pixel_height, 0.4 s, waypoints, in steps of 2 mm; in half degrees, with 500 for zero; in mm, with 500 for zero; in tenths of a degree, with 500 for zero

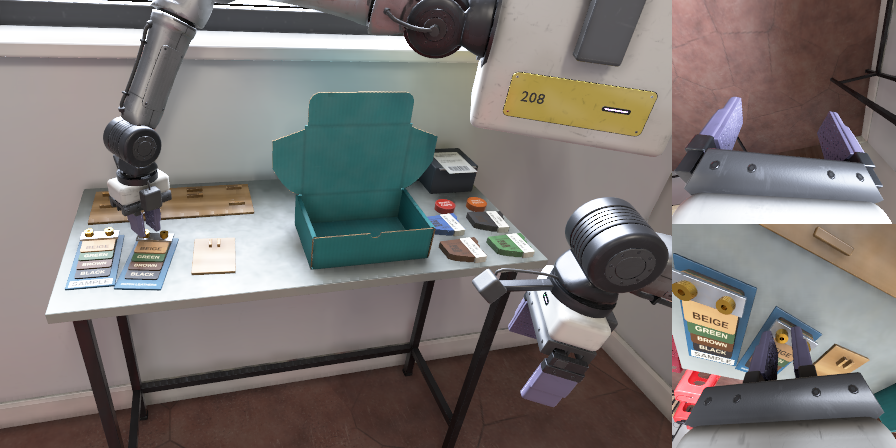R -323 548 794, 0 100 0, 67 0 74, 20. L 272 432 404, -16 99 2, 16 0 99, 94. Base. Camera 1395, 5 54 84, 100 -8 0

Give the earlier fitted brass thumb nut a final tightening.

R159224424 L533356482 B500500500
